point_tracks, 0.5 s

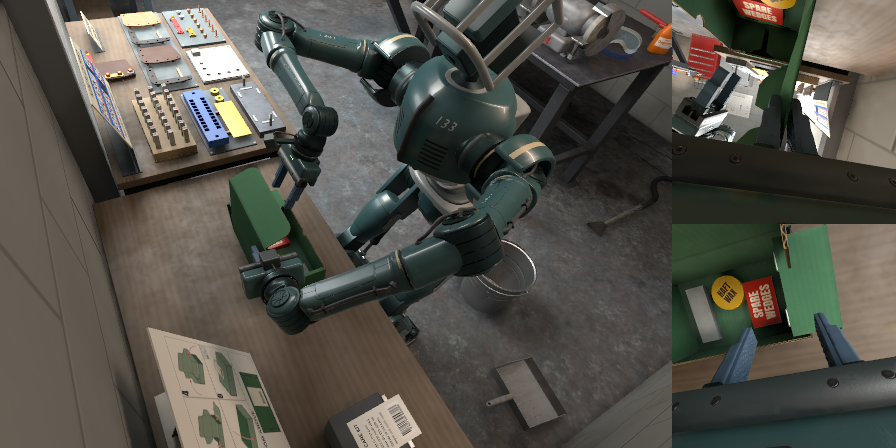R -126 -73 999, -45 69 57, -46 -72 52, 63. L -155 56 857, -39 -41 82, -92 23 -32, 8. Base. Camera 1647, 13 -63 -77
0: (302.4, 152.8, 0.931)
1: (289.1, 204.5, 0.978)
2: (275.5, 180.6, 1.021)
10: (274.8, 281.2, 0.758)
11: (252.2, 252.0, 0.852)
12: (265.8, 248.6, 0.861)
base: (0.000, 0.000, 0.000)

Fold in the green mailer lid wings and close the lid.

0: (303.9, 187.1, 0.934)
1: (291.7, 237.4, 0.981)
2: (277.5, 211.4, 1.026)
10: (274.6, 281.2, 0.758)
11: (254.3, 251.4, 0.854)
12: (263.9, 248.9, 0.860)
